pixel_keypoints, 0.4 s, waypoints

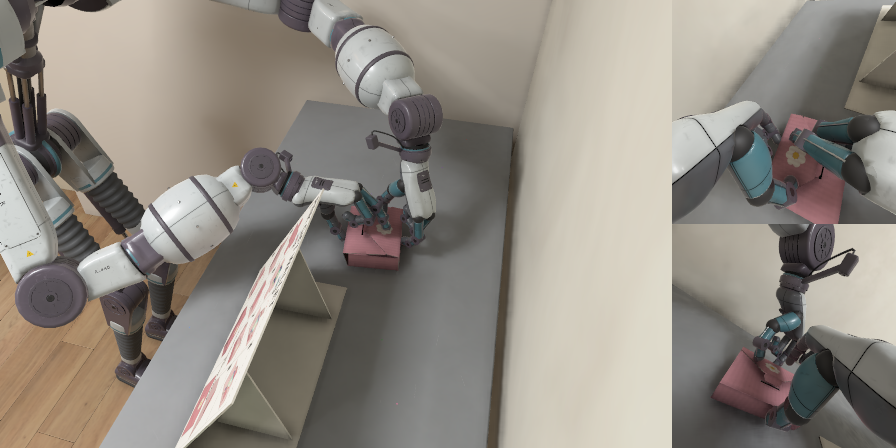R 57 10 1176, 49 71 51, 84 -21 -50, 57, tips 22 5 153, 21 112 154, 8 54 93. L 128 4 1200, -34 53 77, -55 -78 29, 40, tips 23 -17 145, 22 -99 146, 8 -55 93. Base. Camera 886, -2 -72 -69

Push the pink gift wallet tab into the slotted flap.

R498444500511511499540501502t501500500i500500500m500500500 L580453504549489503564516503t498500500i500500500m500500500
